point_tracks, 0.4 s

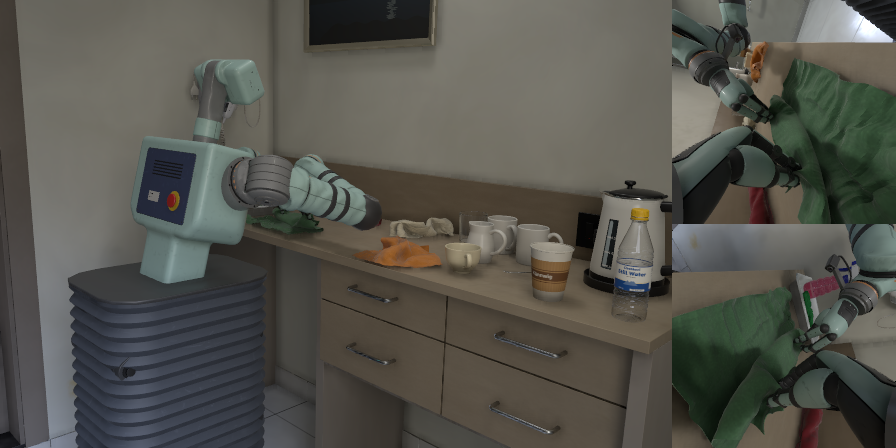R -85 -26 2013, 35 82 46, -61 -17 77, 0, tips 16 36 106, 17 47 106, 6 43 108. L -173 -47 2111, 29 80 52, -76 -14 64, 0, tips 13 -35 106, 23 -41 105, 2 -41 107. Base. Camera 1259, 2 -98 -20
0: (293.5, 182.5, 1.958)
1: (309.8, 215.2, 2.005)
2: (306.1, 214.2, 2.021)
3: (0.016, 0.036, 0.106)
4: (0.017, 0.047, 0.106)
5: (0.006, 0.043, 0.108)
10: (270.4, 178.3, 2.048)
11: (280.6, 208.4, 2.117)
12: (284.9, 209.2, 2.104)
13: (0.013, -0.035, 0.106)
14: (0.023, -0.041, 0.105)
15: (0.002, -0.041, 0.107)
base: (0.000, 0.000, 0.000)

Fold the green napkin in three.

0: (291.2, 177.4, 1.949)
1: (305.3, 212.1, 1.991)
2: (301.7, 211.1, 2.007)
3: (0.014, 0.057, 0.098)
4: (0.017, 0.034, 0.101)
5: (0.004, 0.032, 0.102)
10: (267.6, 173.5, 2.041)
11: (275.9, 205.4, 2.105)
12: (280.2, 206.2, 2.092)
13: (0.015, -0.056, 0.098)
14: (0.016, -0.030, 0.100)
15: (0.004, -0.033, 0.103)
